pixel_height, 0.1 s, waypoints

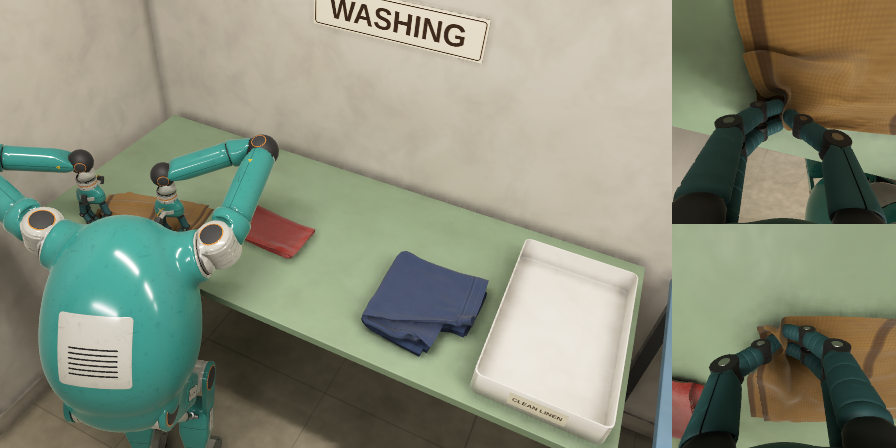R -466 1279 1392, 0 100 -1, -98 0 19, 0, tips 0 -11 145, 12 5 146, -12 8 146. L -716 1277 1442, 1 100 -1, 98 -1 -18, 0, tips 0 7 146, 12 -8 147, -12 -7 146. Base. Camera 1297, 2 66 75, 100 -3 0

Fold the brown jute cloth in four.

R175234016500500500505t500492500i500512500m500510500 L097221019500500500500t500509498i500491499m500489500 B500500500
